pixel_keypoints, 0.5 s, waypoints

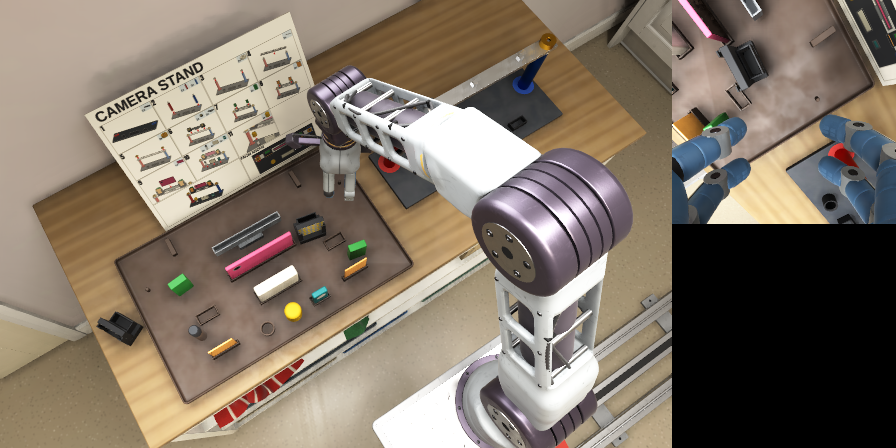R 7 -93 1016, 0 34 94, 3 -94 34, 55, tips 18 -36 146, 18 36 147, -18 36 147, -18 -36 146. Camera 1097, 0 -34 -94

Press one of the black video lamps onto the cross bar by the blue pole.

R463448551473509547460460544t500500500i500500500m500500500r500500500
